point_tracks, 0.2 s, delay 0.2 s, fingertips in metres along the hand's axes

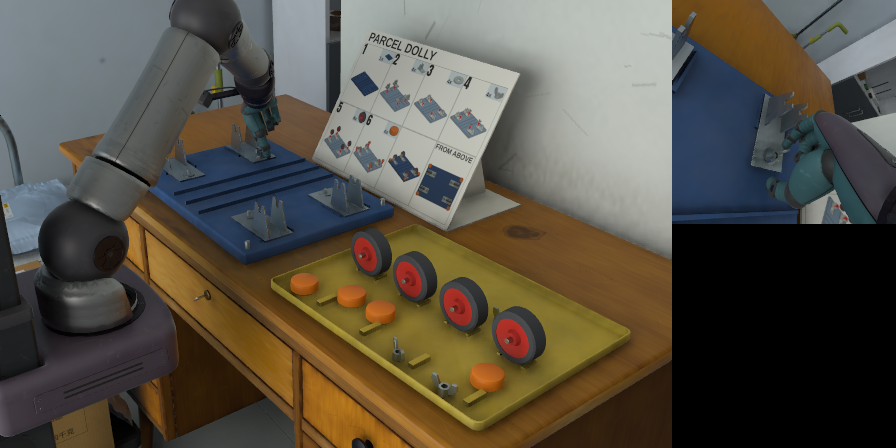R -150 -159 1704, 24 84 49, -29 -42 86, 26, tips 15 20 124, 14 78 125, 7 43 74, -10 40 66, -21 39 60. Base. Camera 661, 0 -90 -44
0: (245.5, 93.3, 1.645)
1: (265.0, 150.1, 1.684)
2: (260.4, 142.5, 1.724)
3 thumb: (0.015, 0.020, 0.124)
4 index: (0.014, 0.078, 0.125)
5 middle: (0.007, 0.043, 0.074)
6 ring: (-0.010, 0.040, 0.066)
7 little: (-0.021, 0.039, 0.060)
base: (0.000, 0.000, 0.000)

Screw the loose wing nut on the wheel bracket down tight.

0: (244.3, 93.4, 1.648)
1: (263.2, 149.9, 1.688)
2: (259.9, 143.1, 1.723)
3 thumb: (0.014, 0.026, 0.124)
4 index: (0.015, 0.078, 0.125)
7 little: (-0.022, 0.039, 0.060)
